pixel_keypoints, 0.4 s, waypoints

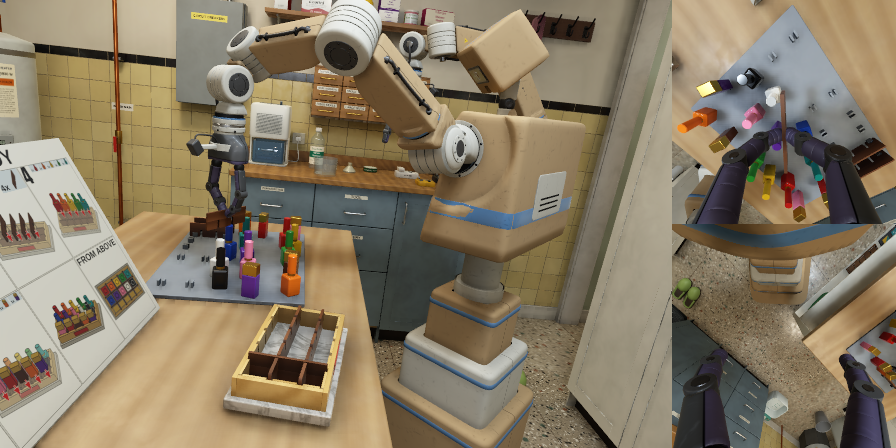R 181 -237 1202, -10 96 27, -68 13 -72, 126, tips 0 -74 146, 0 74 147. L -214 -28 853, -10 96 27, -83 -23 51, 0, tips 0 8 145, 0 -6 146. Base. Camera 1223, 10 -96 -27

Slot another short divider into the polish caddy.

R570303500579371500548370500 L405394401398495399409496410t500480489i500531480 B500500500
